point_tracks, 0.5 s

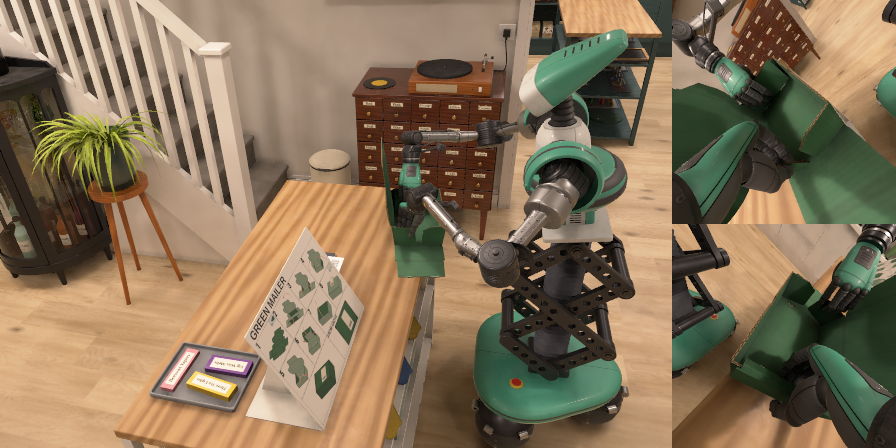R 283 -87 2005, 9 72 69, -13 70 -71, 35, tips 15 22 125, 21 72 126, 4 72 125, -12 71 122, -27 74 109. L 242 27 1801, -17 84 52, -12 51 -85, 0, tips 14 -39 124, 22 -50 124, 2 -53 125, -13 -55 121, -28 -55 109. Base. Camera 1884, -6 -83 -55
0: (414.1, 172.6, 1.922)
1: (414.3, 193.7, 2.024)
2: (413.8, 203.9, 1.985)
3: (0.015, 0.022, 0.125)
4: (0.021, 0.072, 0.126)
5: (0.004, 0.072, 0.125)
6: (-0.012, 0.071, 0.122)
7: (-0.027, 0.074, 0.109)
10: (419.4, 199.5, 1.738)
11: (410.2, 233.1, 1.792)
12: (410.2, 229.9, 1.809)
13: (0.014, -0.039, 0.124)
14: (0.022, -0.050, 0.124)
15: (0.002, -0.053, 0.125)
16: (-0.013, -0.055, 0.121)
17: (-0.028, -0.055, 0.109)
base: (0.000, 0.000, 0.000)

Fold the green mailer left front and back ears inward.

0: (413.0, 172.5, 1.924)
1: (413.2, 193.6, 2.026)
2: (412.7, 203.5, 1.988)
3: (0.015, 0.021, 0.125)
4: (0.020, 0.071, 0.125)
5: (0.004, 0.067, 0.124)
6: (-0.012, 0.070, 0.121)
10: (417.7, 201.1, 1.740)
11: (406.4, 234.1, 1.794)
12: (406.6, 230.9, 1.811)
13: (0.019, -0.070, 0.107)
14: (0.020, -0.035, 0.116)
15: (0.005, -0.040, 0.119)
16: (-0.012, -0.049, 0.119)
17: (-0.027, -0.054, 0.109)
